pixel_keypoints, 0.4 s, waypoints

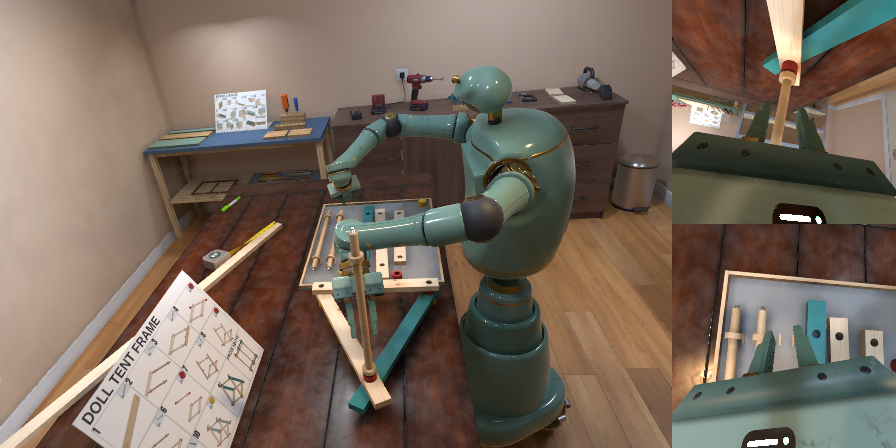R 47 -90 1679, 18 41 89, 94 -33 -3, 27. L 61 231 957, 13 95 -30, 99 -13 1, 34. Base. Camera 825, -12 -87 -48

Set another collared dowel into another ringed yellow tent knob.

R495462487494477494507477490 L519577500539656500515661500 B500500500
